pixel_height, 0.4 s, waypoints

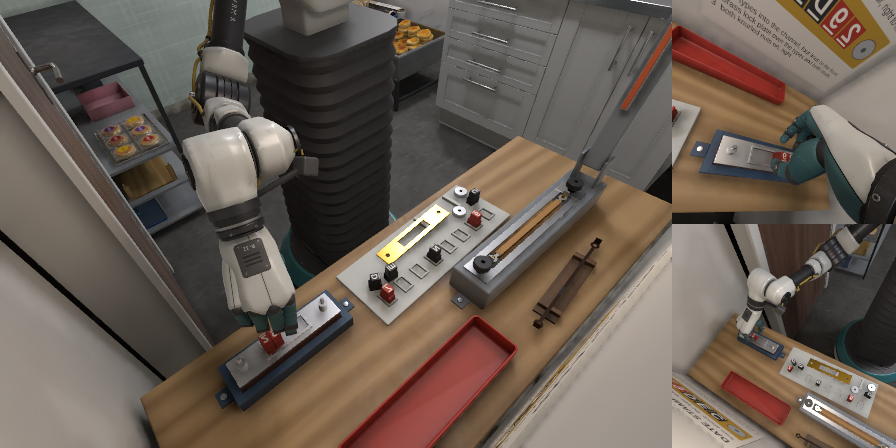R -106 451 254, -1 100 0, 38 0 -93, 15, tips 15 26 124, 15 68 125, 6 43 73, -10 40 65, -22 40 58. Base. Camera 551, -6 73 68, 100 8 0

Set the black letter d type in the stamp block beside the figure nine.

R368262084500550500501t500500500i499500499m500501502r500500500l501500501 B500500500
